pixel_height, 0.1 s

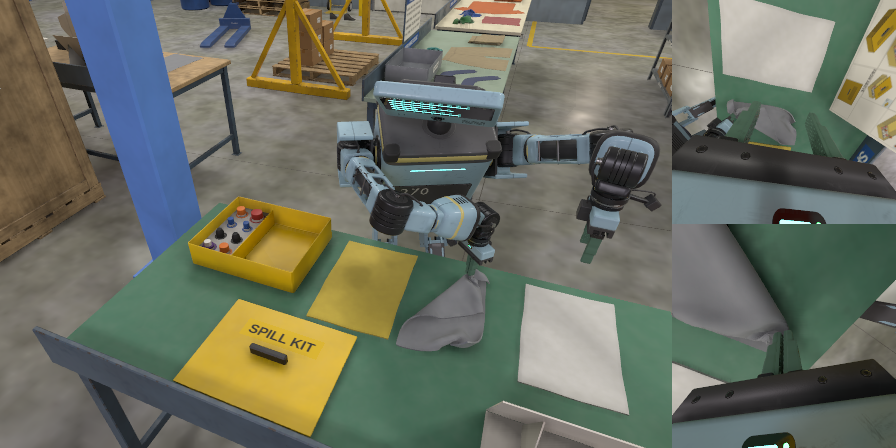R 416 949 1038, -1 100 0, -38 -1 93, 2. L 559 638 770, 0 100 1, -40 1 -92, 64. Base. Camera 996, -1 59 81, 100 1 0

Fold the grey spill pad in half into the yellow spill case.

R469270043500501500528 L586247359500500500499
